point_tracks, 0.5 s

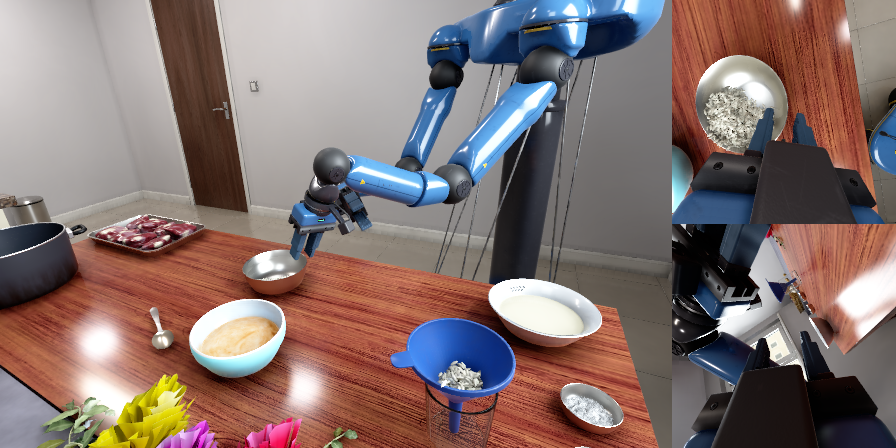R 60 -20 830, 21 41 -89, 41 79 46, 45. L -78 64 816, -31 81 50, 78 -9 62, 30. Camera 422, -6 -93 -37
0: (347.8, 197.3, 0.936)
1: (354.8, 203.6, 0.815)
2: (365.3, 225.5, 0.845)
10: (316.1, 207.7, 0.756)
11: (310.4, 248.8, 0.832)
12: (292.4, 251.7, 0.801)

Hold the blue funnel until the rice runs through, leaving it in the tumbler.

0: (347.9, 197.3, 0.936)
1: (354.9, 203.5, 0.815)
2: (365.4, 225.5, 0.845)
10: (330.9, 198.0, 0.708)
11: (321.3, 240.9, 0.787)
12: (305.4, 246.4, 0.751)
